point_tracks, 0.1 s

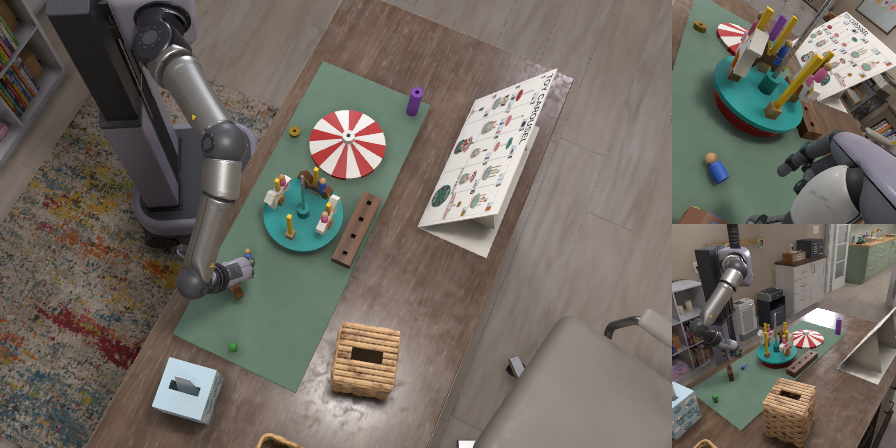R -228 108 1613, -10 19 98, 92 -36 16, 27, tips 13 12 105, 13 67 106, 6 36 61, -8 34 55. Base. Camera 1671, 4 -35 -93
0: (235.5, 262.5, 1.495)
1: (228.1, 273.0, 1.609)
2: (247.0, 265.5, 1.616)
3: (0.013, 0.012, 0.105)
4: (0.013, 0.067, 0.106)
5: (0.006, 0.036, 0.061)
6: (-0.008, 0.034, 0.055)
base: (0.000, 0.000, 0.000)

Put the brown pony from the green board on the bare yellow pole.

0: (230.3, 270.4, 1.493)
1: (225.2, 288.0, 1.601)
2: (242.8, 277.4, 1.612)
4: (0.013, 0.066, 0.106)
